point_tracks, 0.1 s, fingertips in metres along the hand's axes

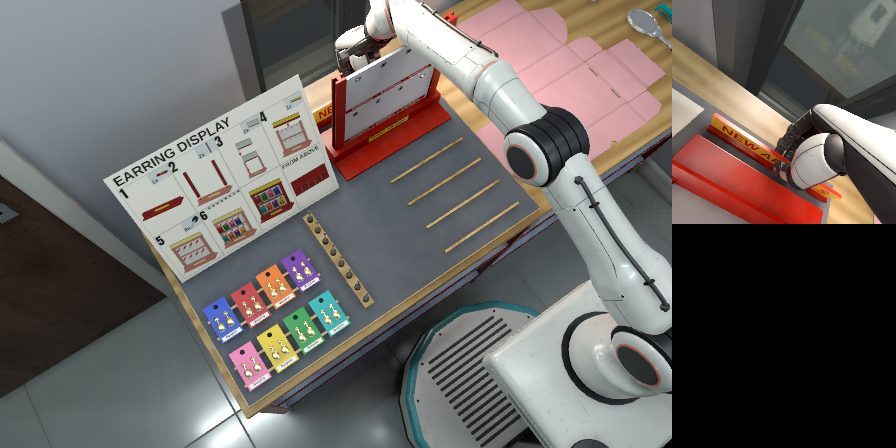R 60 -340 1243, 16 57 80, -54 -63 56, 3, tips 21 55 175, 33 79 178, 9 79 177, -14 57 89, -30 56 80. Base. Camera 1096, 0 -36 -93
0: (352.8, 44.7, 1.147)
1: (361.9, 88.4, 1.237)
2: (356.7, 84.0, 1.250)
3 thumb: (0.021, 0.055, 0.175)
4 index: (0.033, 0.079, 0.178)
5 middle: (0.009, 0.079, 0.177)
6 ring: (-0.014, 0.057, 0.089)
7 little: (-0.030, 0.056, 0.080)
base: (0.000, 0.000, 0.000)

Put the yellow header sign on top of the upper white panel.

0: (353.0, 44.7, 1.147)
1: (361.9, 88.2, 1.237)
2: (357.3, 84.3, 1.249)
3 thumb: (0.024, 0.077, 0.167)
4 index: (0.031, 0.066, 0.173)
5 middle: (0.008, 0.067, 0.173)
6 ring: (-0.014, 0.058, 0.085)
7 little: (-0.029, 0.057, 0.077)
